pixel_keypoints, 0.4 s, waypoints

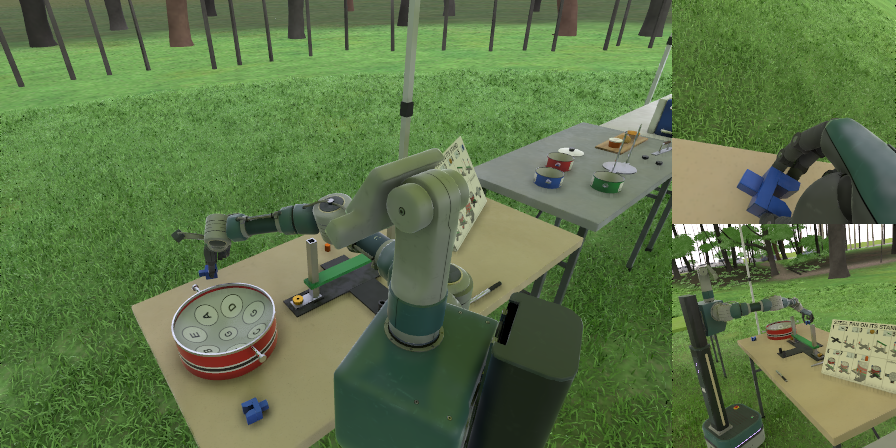R -378 135 1231, -15 87 47, -27 -49 83, 32, tips 15 21 124, 24 68 125, 6 68 125, -9 40 60, -21 39 54. Base. Camera 822, -1 -85 -52

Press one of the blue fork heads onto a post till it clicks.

R364454438373514450371505442t504534488i498482494m500483493r499501497l500501497 B500500500
